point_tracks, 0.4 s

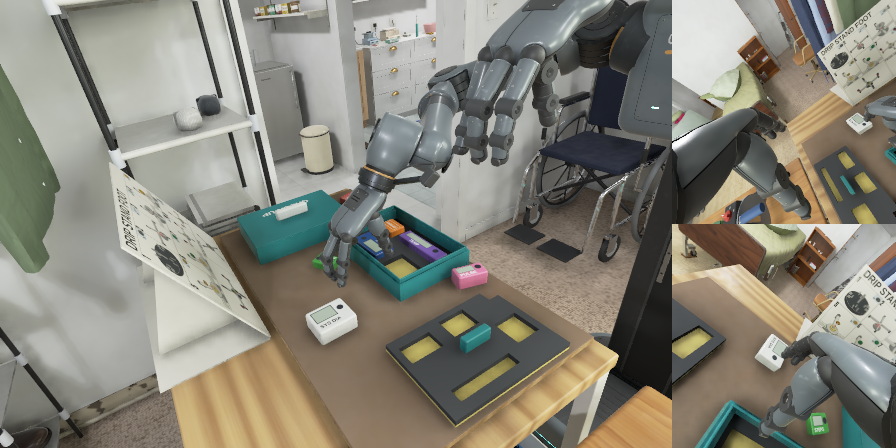R 48 69 694, 17 83 52, -85 40 -35, 92, tips 16 -7 124, 28 101 125, 6 101 124, -13 40 67. L 182 -98 405, 13 86 50, 85 -35 39, 96, tips 17 13 122, 29 -106 123, 6 -107 125, -18 -107 121. Camera 1330, -13 -86 -50
0: (352.2, 203.7, 0.631)
1: (387.6, 248.7, 0.714)
2: (335.6, 275.9, 0.675)
3: (0.016, -0.007, 0.124)
4: (0.028, 0.101, 0.125)
5: (0.006, 0.101, 0.124)
6: (-0.013, 0.040, 0.067)
10: (524.4, -4.9, 0.345)
11: (546.8, 114.4, 0.428)
12: (470.8, 143.5, 0.383)
13: (0.017, 0.013, 0.122)
14: (0.029, -0.106, 0.123)
15: (0.006, -0.107, 0.125)
16: (-0.018, -0.107, 0.121)

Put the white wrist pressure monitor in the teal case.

0: (315.8, 229.3, 0.588)
1: (354.1, 277.2, 0.670)
2: (295.7, 304.8, 0.628)
4: (0.029, 0.100, 0.125)
10: (524.0, -4.6, 0.345)
11: (546.5, 114.5, 0.428)
12: (470.5, 143.7, 0.383)
